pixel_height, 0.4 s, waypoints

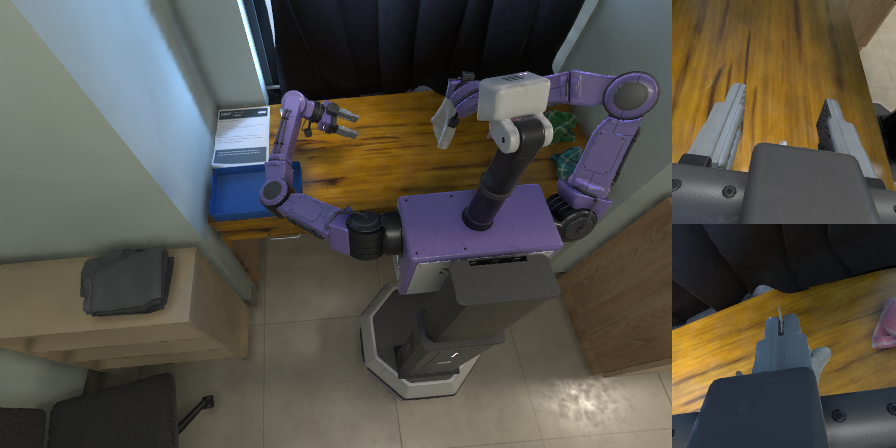R 343 847 928, 15 50 85, 98 0 -18, 2. L 17 994 901, 88 47 -4, -5 0 -100, 60. Base. Camera 1179, -4 88 47, 100 4 0

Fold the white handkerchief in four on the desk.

R467062406499500500501 L353126186 B500500500
